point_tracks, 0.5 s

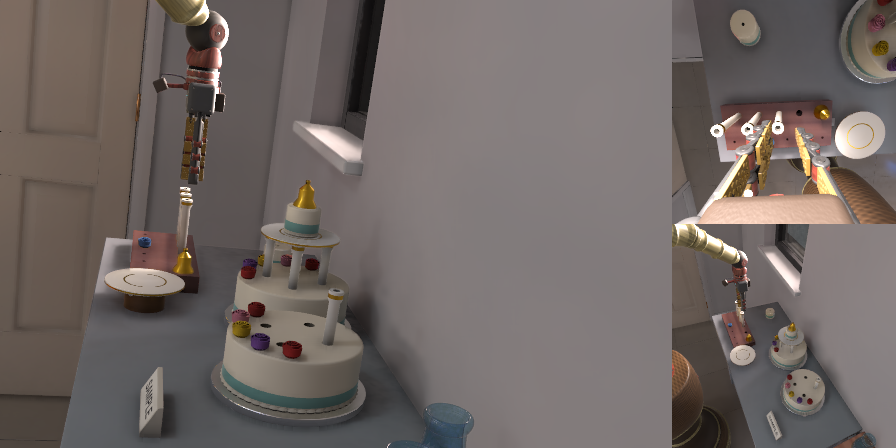R -288 -104 1596, -13 97 21, 22 23 -95, 34. Base. Camera 509, 15 -96 -22
0: (198.1, 111.6, 1.571)
1: (191.5, 168.9, 1.622)
2: (192.8, 173.4, 1.571)
base: (0.000, 0.000, 0.000)

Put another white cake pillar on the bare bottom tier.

0: (195.6, 122.8, 1.586)
1: (188.9, 178.8, 1.638)
2: (189.8, 184.0, 1.587)
